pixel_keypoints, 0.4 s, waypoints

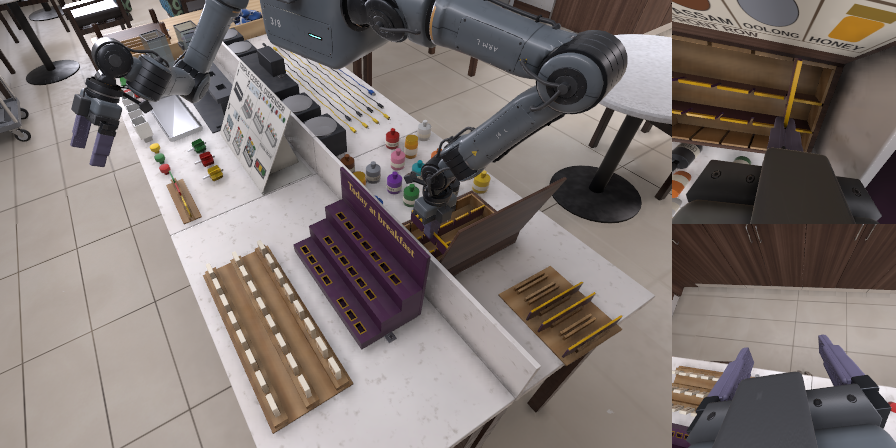R -543 -160 898, -40 88 27, -72 -48 51, 94. L 251 19 1084, 6 67 74, -88 39 -28, 3. Base. Camera 922, -6 -68 -73

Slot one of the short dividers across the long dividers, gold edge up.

R267312500 L597464506591514506595510504 B500500500
